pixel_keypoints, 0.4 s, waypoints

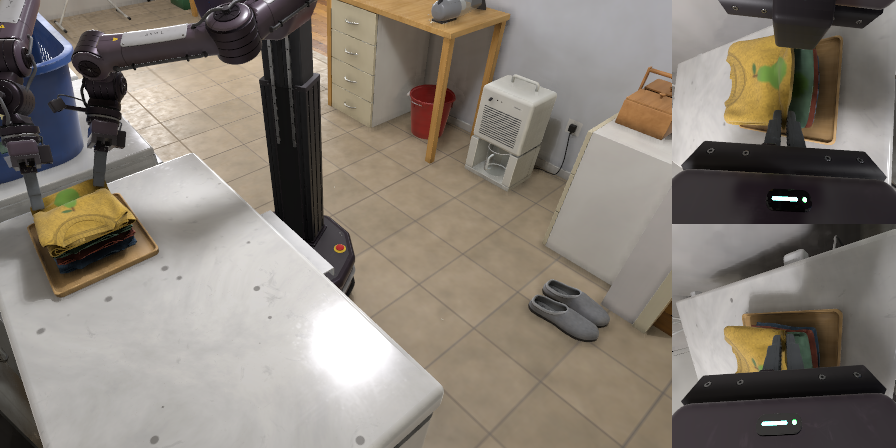R -602 -41 916, 16 98 14, -54 -3 84, 7. L -508 -92 973, -7 100 -1, -54 -3 84, 7. Base. Camera 665, 0 -75 -66

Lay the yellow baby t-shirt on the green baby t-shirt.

R188380504203469509203469503 L268353504263435503264434509 B500500500
